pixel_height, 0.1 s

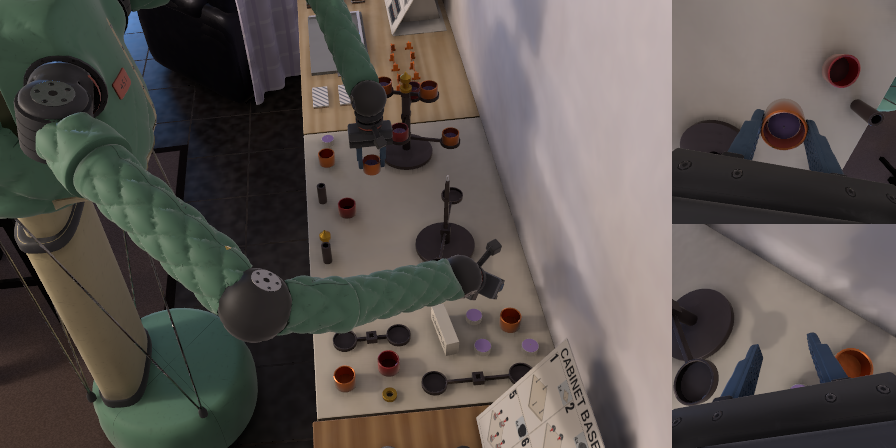R 242 1316 1066, 39 75 54, 81 1 -59, 54. L -8 1284 1461, -1 100 0, -100 -1 -6, 46. Base. Camera 1397, -6 72 69, 100 8 0

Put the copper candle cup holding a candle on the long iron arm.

R502297077496516503500 L391164116500500499490
